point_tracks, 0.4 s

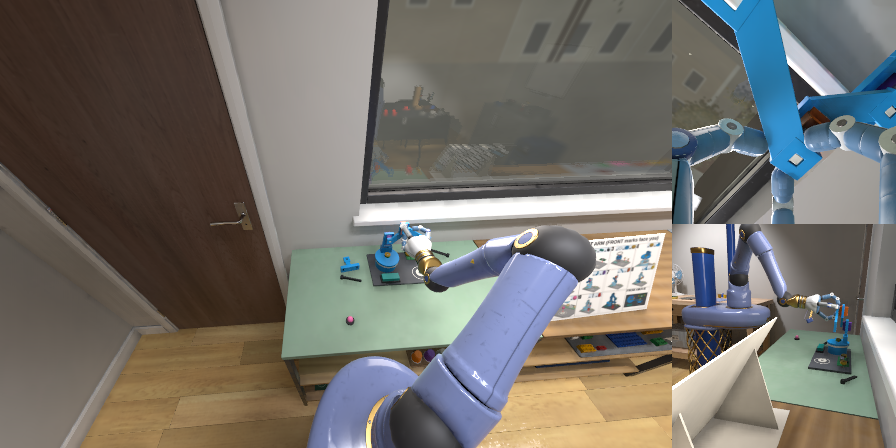R 277 18 864, -9 -58 81, -97 23 6, 29, tips 0 -22 131, 23 12 132, -18 9 131. Base. Camera 1622, 0 -75 -66
0: (418.8, 248.6, 0.767)
1: (413.1, 226.2, 0.863)
2: (400.4, 229.1, 0.866)
3: (0.000, -0.022, 0.131)
4: (0.023, 0.012, 0.132)
5: (-0.018, 0.009, 0.131)
base: (0.000, 0.000, 0.000)

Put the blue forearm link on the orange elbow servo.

0: (419.0, 248.9, 0.766)
1: (415.5, 226.0, 0.861)
2: (398.2, 229.9, 0.865)
3: (0.000, -0.032, 0.133)
4: (0.031, 0.017, 0.137)
5: (-0.029, 0.017, 0.133)
